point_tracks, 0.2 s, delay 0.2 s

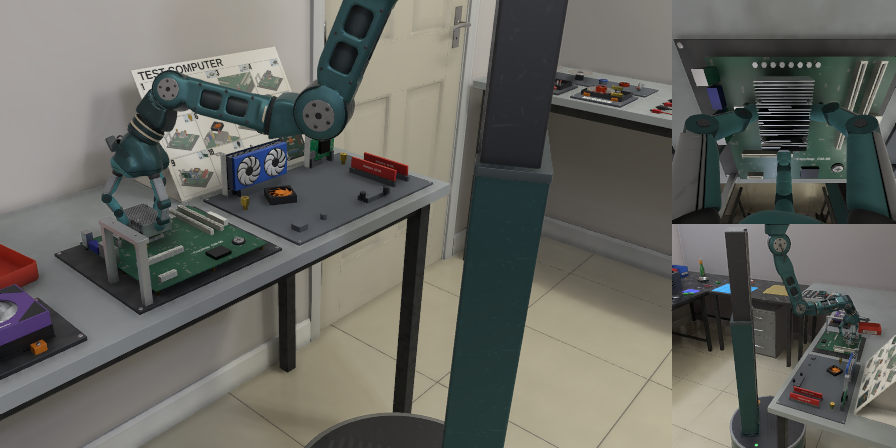R -350 -13 1217, -2 90 43, 95 -11 28, 62, tips 0 -40 152, 34 20 152, -33 19 152. Base. Camera 579, 2 -90 -43
0: (138.8, 154.4, 1.165)
1: (122.6, 218.2, 1.206)
2: (168.3, 213.5, 1.229)
3: (0.000, -0.040, 0.152)
4: (0.034, 0.020, 0.152)
5: (-0.033, 0.019, 0.152)
base: (0.000, 0.000, 0.000)

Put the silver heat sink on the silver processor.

0: (139.7, 158.0, 1.168)
1: (127.5, 221.0, 1.210)
2: (164.8, 217.2, 1.229)
3: (0.000, -0.019, 0.145)
4: (0.007, 0.003, 0.141)
5: (-0.006, 0.007, 0.141)
